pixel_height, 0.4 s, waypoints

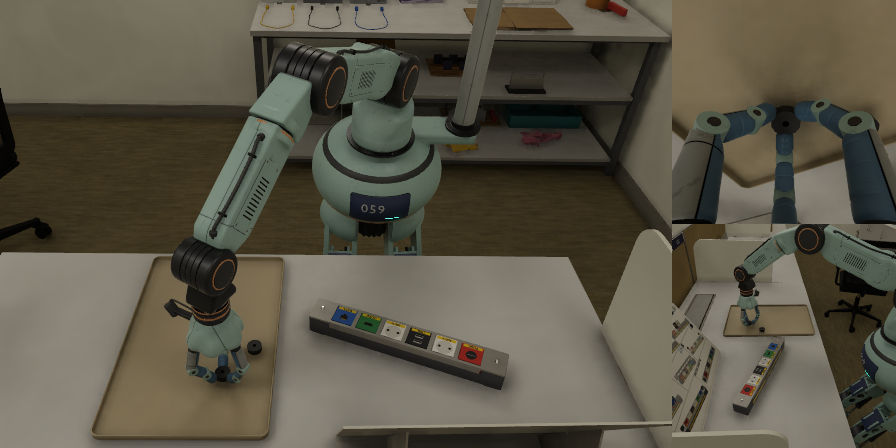R -188 826 628, -1 100 -1, 85 1 53, 22, tips 0 -17 146, 17 10 146, -17 11 146. Base. Camera 855, 1 62 79, 100 -2 0

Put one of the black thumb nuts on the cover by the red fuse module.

R245346093500489500485t500510495i488493494m511493494 B500500500
